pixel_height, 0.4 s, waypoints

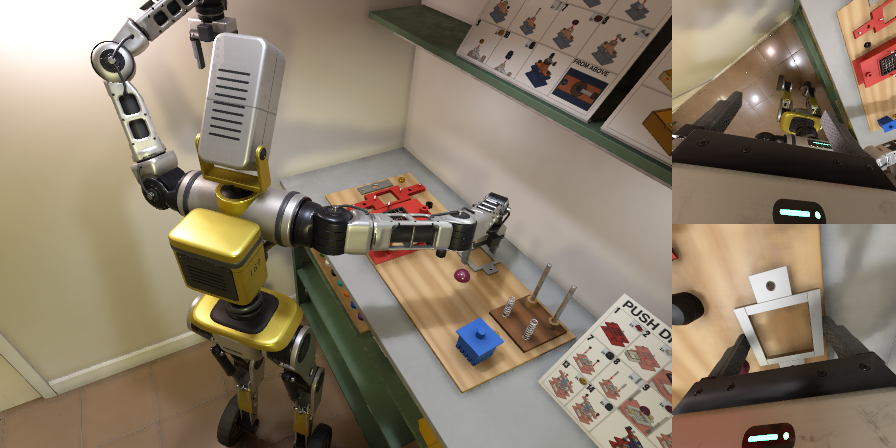R 462 961 935, 0 100 0, 92 0 39, 99. L -307 420 1105, 0 100 0, 93 0 -35, 110. Base. Camera 987, 0 66 75, 100 0 0

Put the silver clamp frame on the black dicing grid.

R480241083500500500490 L219066567 B500500500
